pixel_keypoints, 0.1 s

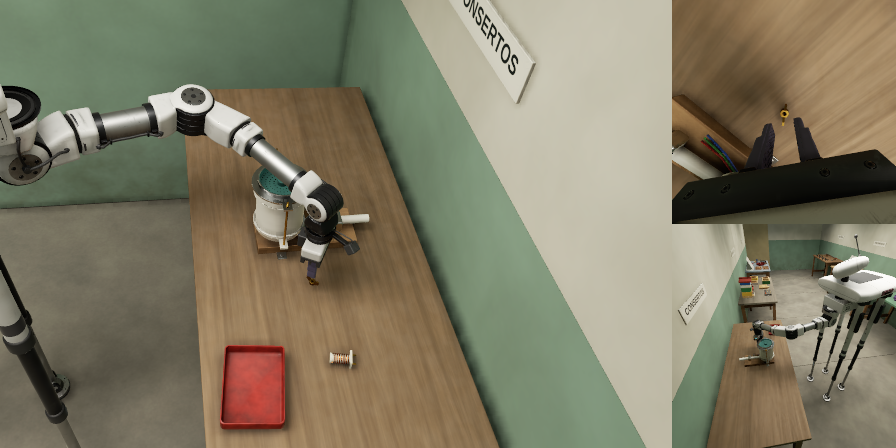R -52 103 1453, -12 66 74, -29 69 -66, 28. Base. Camera 1200, 13 -67 -73

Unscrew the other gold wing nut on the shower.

R484486474484526477474550474 B500500500
